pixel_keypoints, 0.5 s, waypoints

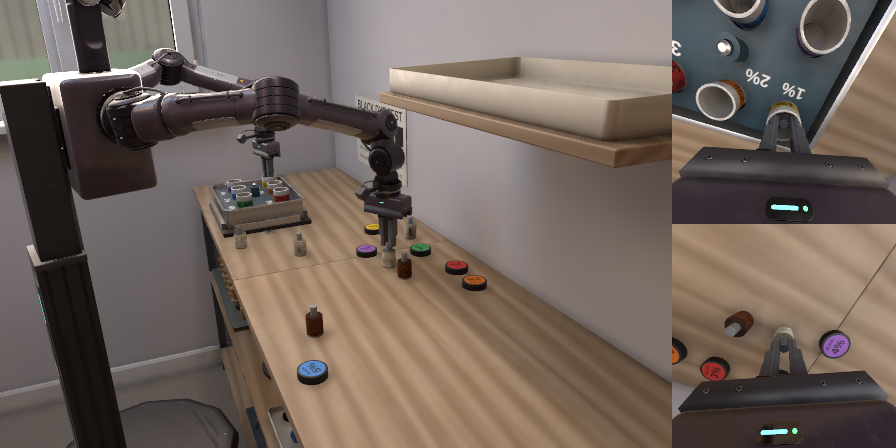R 129 43 1414, 5 94 34, -76 -18 63, 12. L -226 -159 1939, 6 94 33, -56 -25 79, 15. Base. Camera 587, -6 -94 -33

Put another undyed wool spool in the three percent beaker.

R550455500554525503548523497 L428367496 B500500500
